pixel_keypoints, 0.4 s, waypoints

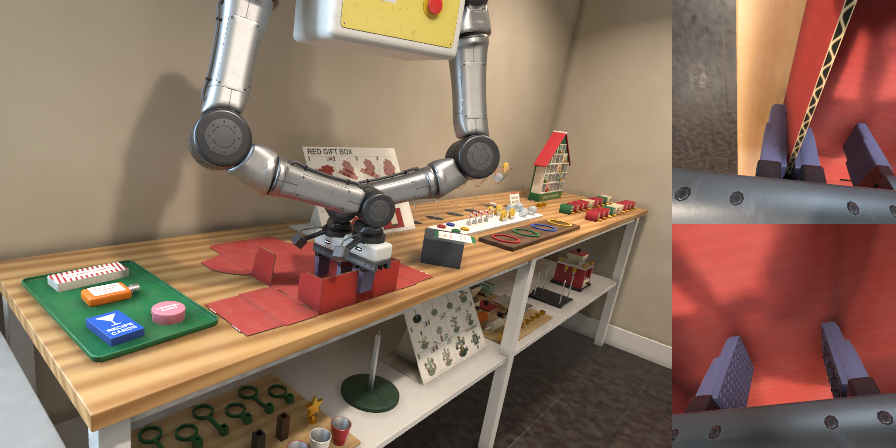R -9 121 1111, -11 96 26, -69 -26 67, 60. L 56 130 1008, -11 96 27, -69 -27 67, 3. Base. Camera 1281, 11 -96 -26

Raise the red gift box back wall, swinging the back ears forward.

R500473556510554547480534562 L535509508525586504531590508
